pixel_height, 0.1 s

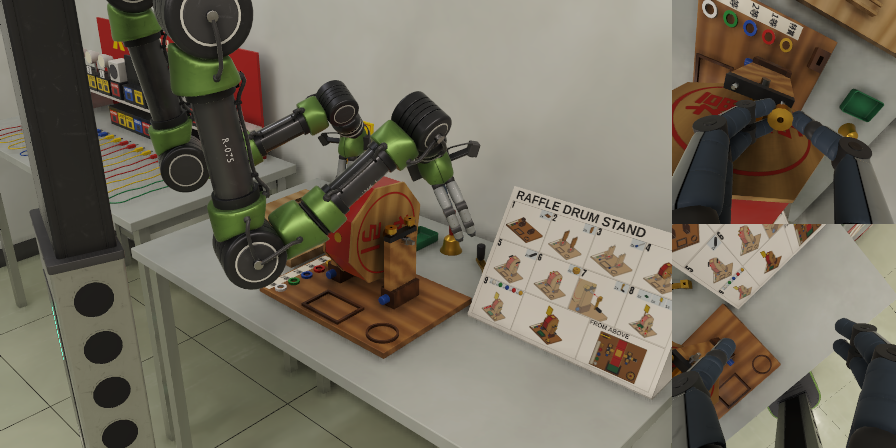R 199 583 1251, 36 93 4, 12 -1 -99, 101, tips 0 -60 145, 12 58 147, -12 58 147. L 22 675 1618, 0 100 0, 48 0 88, 15, tips 0 15 145, 12 -17 146, -12 -17 146. Base. Camera 905, -1 43 90, 100 3 0

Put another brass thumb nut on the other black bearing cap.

R454216323500500500501t500500500i500500500m500500500 L354190224500500500485t500490496i500511496m500509497 B500500500
